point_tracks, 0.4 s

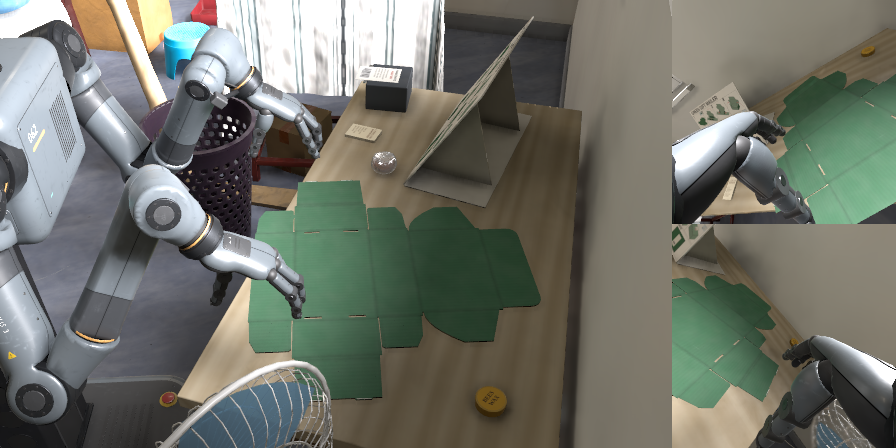R -118 108 1000, 2 76 64, 100 -4 2, 96, tips 17 -13 122, 29 106 123, 6 107 125, -18 107 121. L -98 -141 1285, 2 76 65, -100 4 -2, 96, tips 17 13 122, 29 -106 123, 6 -106 125, -18 -107 121. Base. Camera 926, -2 -76 -64
0: (247.3, 234.8, 0.923)
1: (216.2, 297.3, 0.999)
2: (294.4, 294.0, 1.001)
3: (0.017, -0.013, 0.122)
4: (0.029, 0.106, 0.123)
5: (0.006, 0.107, 0.125)
6: (-0.018, 0.107, 0.121)
10: (279.3, 93.3, 1.208)
11: (253.2, 150.2, 1.284)
12: (314.0, 148.0, 1.287)
13: (0.017, 0.013, 0.122)
14: (0.029, -0.106, 0.123)
15: (0.006, -0.106, 0.125)
16: (-0.018, -0.107, 0.121)
base: (0.000, 0.000, 0.000)

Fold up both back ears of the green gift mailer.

0: (247.3, 234.9, 0.923)
1: (216.1, 297.4, 0.998)
2: (294.4, 294.1, 1.001)
10: (279.3, 93.3, 1.208)
11: (259.7, 150.0, 1.284)
12: (307.4, 148.2, 1.286)
14: (0.029, -0.105, 0.123)
15: (0.006, -0.044, 0.079)
16: (-0.013, -0.039, 0.070)
